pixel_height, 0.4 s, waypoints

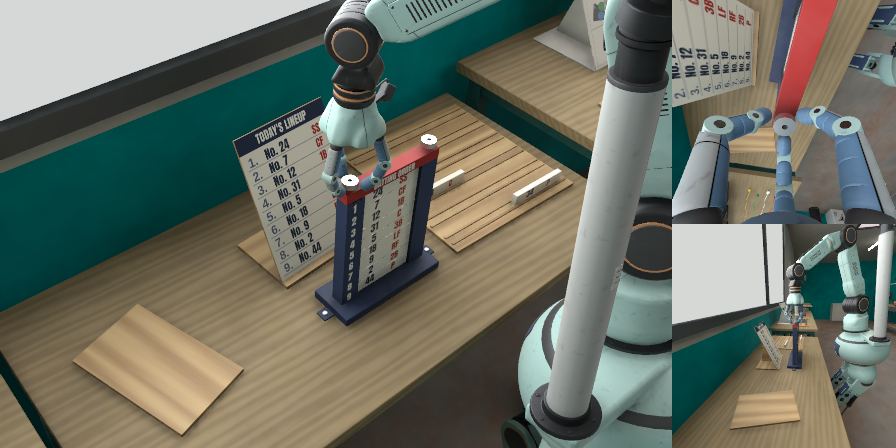R 45 745 881, 0 100 -1, 41 -1 -91, 33, tips 0 -25 147, 21 13 147, -21 13 146. Base. Camera 1036, 2 69 72, 100 -3 0

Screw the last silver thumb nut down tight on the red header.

R348179292500432501488t500507499i493495498m506497499
